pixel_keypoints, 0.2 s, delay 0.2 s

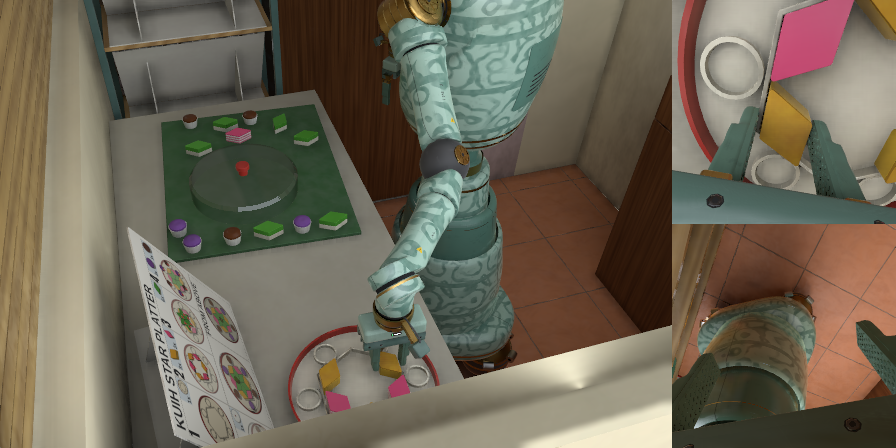R 180 -394 1981, -1 74 67, 56 -55 62, 110. L 96 250 1218, 0 74 67, -97 16 -18, 40. Base. Camera 1034, 0 -74 -67

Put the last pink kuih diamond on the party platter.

R562247500 L555635498534703497569693498
